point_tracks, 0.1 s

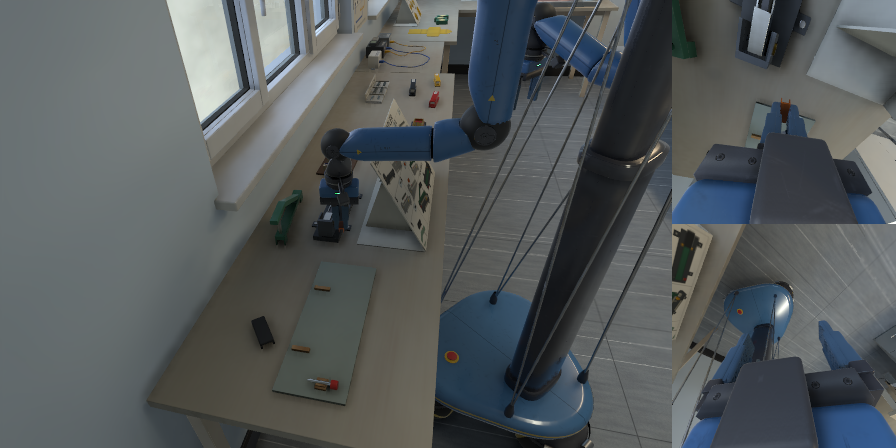R 555 -369 1228, 6 79 61, 81 -40 44, 94. L 14 -3 1080, 5 80 60, 100 0 -9, 12. Base. Camera 1501, -6 -79 -61
0: (530.5, 57.6, 1.155)
1: (509.3, 104.5, 1.203)
2: (532.6, 94.3, 1.253)
10: (338.1, 182.5, 1.008)
11: (346.4, 221.7, 1.078)
12: (334.2, 221.7, 1.081)
base: (0.000, 0.000, 0.000)

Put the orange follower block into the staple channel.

0: (530.4, 57.6, 1.155)
1: (509.2, 104.5, 1.204)
2: (532.5, 94.3, 1.253)
10: (332.0, 168.6, 1.047)
11: (339.7, 207.3, 1.118)
12: (329.5, 206.9, 1.122)
